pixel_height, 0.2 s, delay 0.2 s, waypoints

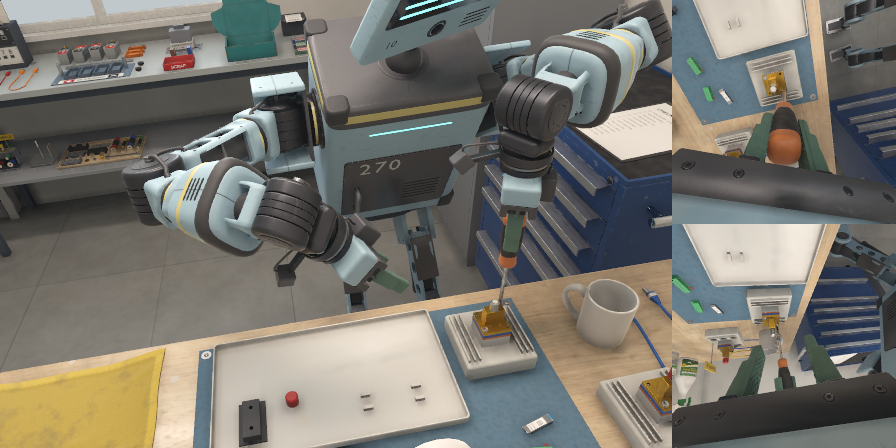R 40 514 544, 60 75 28, -42 0 91, 50. L 229 501 596, 1 100 0, 30 0 95, 29. Base. Camera 740, -4 61 79, 100 7 0

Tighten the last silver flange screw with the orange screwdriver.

R388272225 L510237235501610500472 B500500500
